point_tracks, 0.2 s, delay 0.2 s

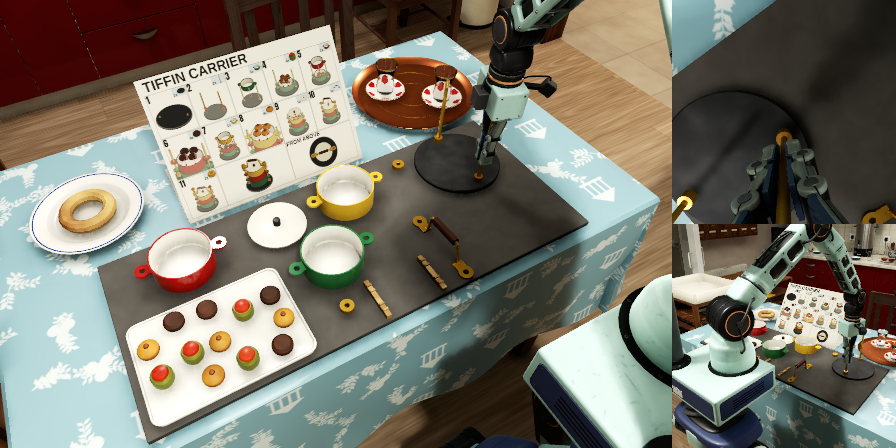R 308 -145 1071, 2 64 76, 16 75 -64, 7. Base. Camera 829, -2 -65 -76
0: (496.4, 105.3, 0.979)
1: (481.5, 148.5, 1.079)
2: (486.0, 157.1, 1.062)
base: (0.000, 0.000, 0.000)

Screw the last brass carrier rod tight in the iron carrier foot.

0: (495.7, 105.9, 0.980)
1: (485.8, 150.8, 1.076)
2: (480.6, 155.8, 1.067)
